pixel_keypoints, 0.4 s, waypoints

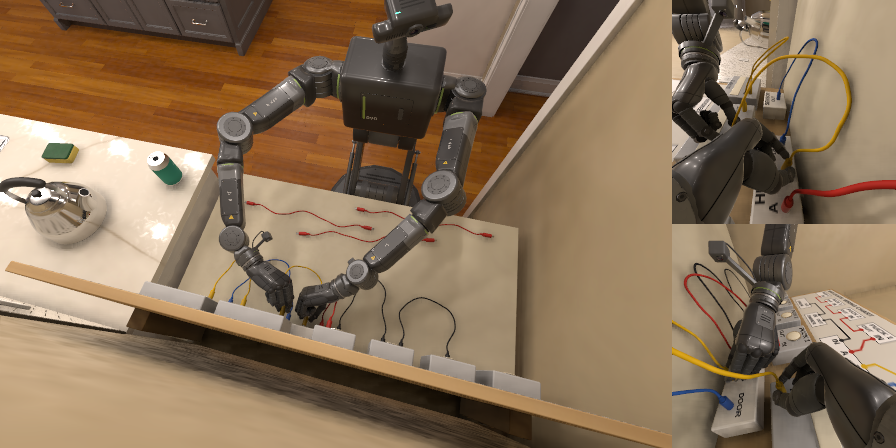R -141 224 868, 15 95 27, 86 1 -51, 3, tips 15 34 125, 16 60 126, 7 44 74, -10 40 66, -21 39 60. L -86 271 949, -30 88 37, 95 29 7, 4, tips 15 -33 124, 15 -61 125, 6 -44 74, -10 -40 66, -21 -39 59. Base. Camera 1013, -4 -41 -91

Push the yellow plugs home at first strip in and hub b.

R438562500444622498449624503t504533484i506468484m500500497r500500497l501500497 L481587500473637500467636500t502484495i503517494m500500499r500500499l500500499 B500500500
